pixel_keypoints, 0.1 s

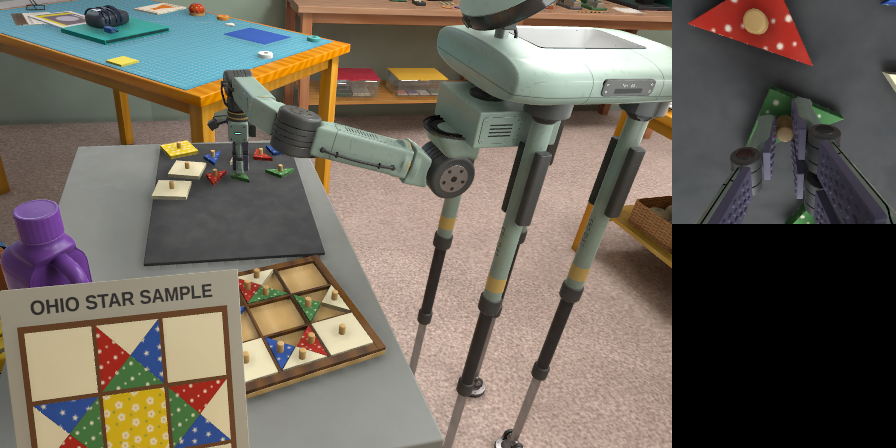R -276 -166 1552, -7 84 53, -5 -54 84, 10. Base. Camera 750, 7 -84 -53

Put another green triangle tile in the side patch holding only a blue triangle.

R403353499403413501404408496 B500500500
